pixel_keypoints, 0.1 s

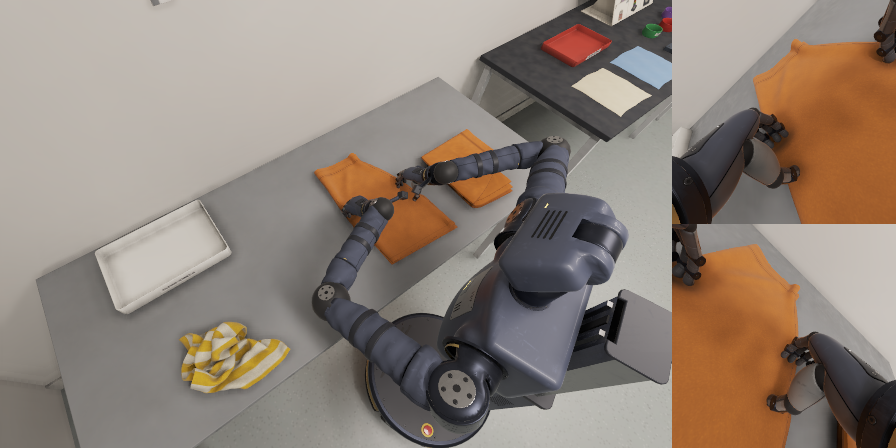R 263 -121 1238, 0 52 86, -62 -67 41, 63, tips 15 8 124, 21 85 126, 4 85 125, -12 86 121, -28 88 110. L 86 -24 1182, -1 51 86, 54 72 -43, 48, tips 15 -15 124, 21 -78 126, 4 -78 125, -13 -73 122, -28 -74 109. Base. Camera 1817, 0 -52 -86

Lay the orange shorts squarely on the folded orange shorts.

R576419503578463500561438504t500499500i500500500m500500500r500500500l500499500 L526461504528499505519481501t500499500i500502500m500500500r500501499l500501500 B500500500
